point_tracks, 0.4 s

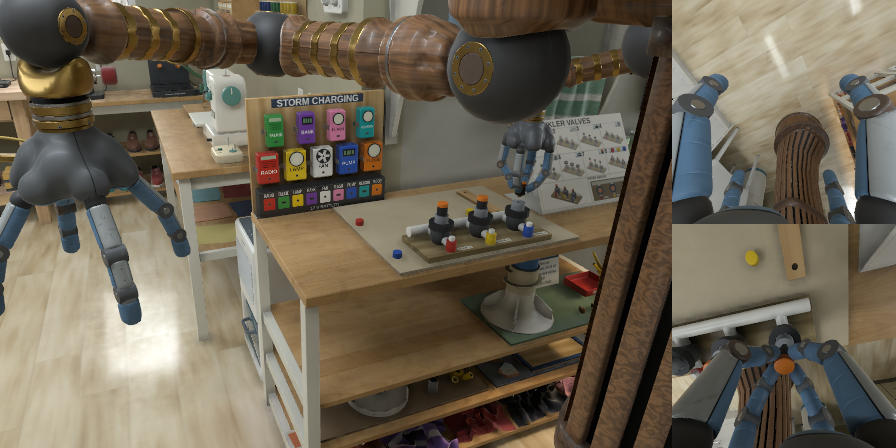R 512 -110 1418, -1 91 41, 81 24 -53, 23, tips 0 -21 179, 22 -1 178, 1 21 179, -20 0 179. L -294 59 630, 0 91 40, -65 -31 69, 195, tips 0 110 179, 110 0 179, 0 -110 179, -110 0 179. Camera 639, 0 -91 -41
0: (527.2, 140.8, 1.369)
1: (512.5, 181.8, 1.429)
2: (528.0, 184.9, 1.406)
3: (0.000, -0.021, 0.179)
4: (0.022, -0.001, 0.178)
5: (0.001, 0.021, 0.179)
6: (-0.020, 0.000, 0.179)
10: (75.8, 177.8, 0.581)
11: (70.1, 241.5, 0.704)
12: (128.3, 307.7, 0.555)
13: (0.000, 0.110, 0.179)
14: (0.110, 0.000, 0.179)
15: (0.000, -0.110, 0.179)
16: (-0.110, 0.000, 0.179)

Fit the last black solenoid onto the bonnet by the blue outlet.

0: (526.4, 144.7, 1.372)
1: (514.4, 185.9, 1.429)
2: (524.4, 188.0, 1.414)
3: (0.000, -0.013, 0.175)
4: (0.013, -0.001, 0.174)
5: (0.000, 0.010, 0.174)
6: (-0.009, 0.000, 0.173)
10: (75.8, 177.9, 0.581)
11: (70.1, 241.5, 0.704)
12: (128.3, 307.8, 0.555)
